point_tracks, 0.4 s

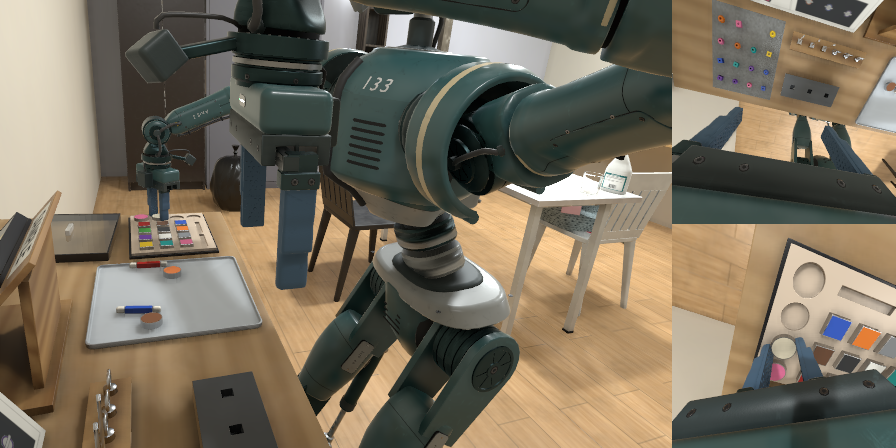R -446 -27 1202, -9 94 33, 81 27 -52, 32. L -53 11 382, -9 93 34, -37 -35 86, 110. Base. Camera 455, 9 -93 -34
0: (156.3, 165.8, 1.162)
1: (151.4, 209.8, 1.215)
2: (164.3, 215.1, 1.188)
10: (275.9, 81.8, 0.341)
11: (250.5, 210.2, 0.438)
12: (292.6, 273.0, 0.326)
base: (0.000, 0.000, 0.000)

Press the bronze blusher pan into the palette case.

0: (156.8, 165.6, 1.163)
1: (150.0, 208.7, 1.221)
2: (166.6, 215.6, 1.186)
10: (275.0, 80.3, 0.341)
11: (249.9, 209.2, 0.438)
12: (291.7, 271.4, 0.327)
